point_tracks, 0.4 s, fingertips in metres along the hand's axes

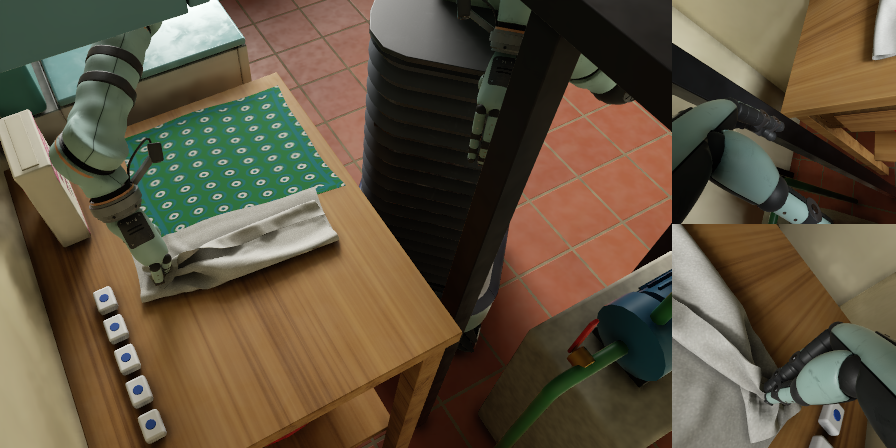R -248 65 868, -4 51 86, 55 73 -41, 0, tips 11 35 106, 17 40 105, 2 41 106. L 206 -131 862, 0 56 83, 28 -79 54, 81, tips 13 10 103, 18 -89 104, 3 -89 105. Camera 783, 0 -56 -83
0: (141.3, 225.7, 0.765)
1: (158.1, 263.5, 0.872)
2: (164.2, 274.1, 0.864)
3 thumb: (0.011, 0.035, 0.106)
4 index: (0.017, 0.040, 0.105)
5 middle: (0.002, 0.041, 0.106)
10: (499.1, 64.4, 0.763)
11: (485.6, 105.8, 0.890)
12: (474.7, 156.5, 0.835)
13 thumb: (0.013, 0.010, 0.103)
14 index: (0.018, -0.089, 0.104)
15 middle: (0.003, -0.089, 0.105)

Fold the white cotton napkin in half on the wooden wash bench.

0: (143.1, 231.6, 0.771)
1: (159.1, 268.5, 0.878)
2: (165.5, 278.9, 0.870)
3 thumb: (0.014, 0.052, 0.100)
4 index: (0.016, 0.032, 0.102)
5 middle: (0.004, 0.034, 0.103)
10: (499.3, 64.3, 0.763)
11: (485.6, 105.8, 0.890)
12: (474.8, 156.4, 0.835)
